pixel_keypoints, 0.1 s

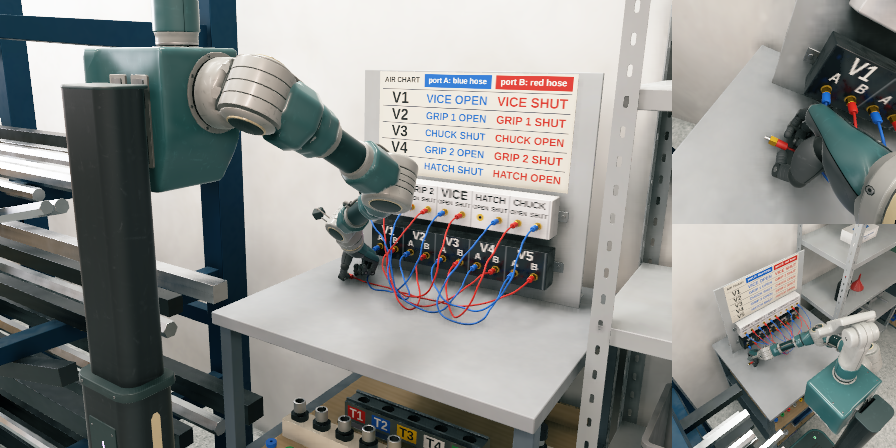R 40 143 1654, -21 88 43, 68 -19 71, 11, tips 17 28 106, 17 66 108, 6 43 75, -10 40 66, -21 39 60. Base. Camera 562, 0 -97 -26

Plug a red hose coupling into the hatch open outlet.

R524525501510585501518580501t499499501i500500499m500500500r500500500l500500500 B500500500
